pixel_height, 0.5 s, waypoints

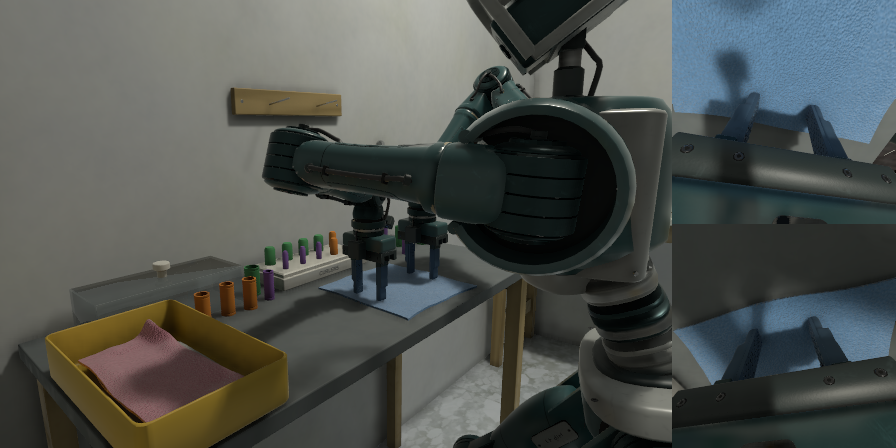R 197 325 1031, 1 100 0, 68 0 -73, 55. L 63 326 902, 1 100 0, 67 -1 -74, 55. Base. Camera 345, 0 20 98, 100 2 0

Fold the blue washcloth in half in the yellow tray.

R421272013 L368292013 B500500500
